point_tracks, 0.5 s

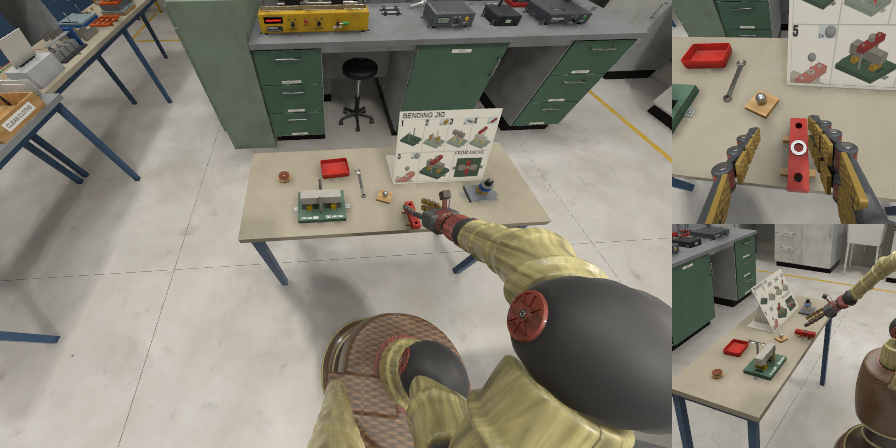R 297 -64 833, -16 -33 93, 98 -17 11, 61. Base. Camera 1557, 0 -52 -86
0: (433.4, 215.3, 0.721)
1: (404.7, 207.5, 0.828)
2: (425.1, 204.1, 0.837)
base: (0.000, 0.000, 0.000)

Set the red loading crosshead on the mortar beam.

0: (433.3, 219.6, 0.741)
1: (407.3, 210.1, 0.850)
2: (427.9, 208.4, 0.855)
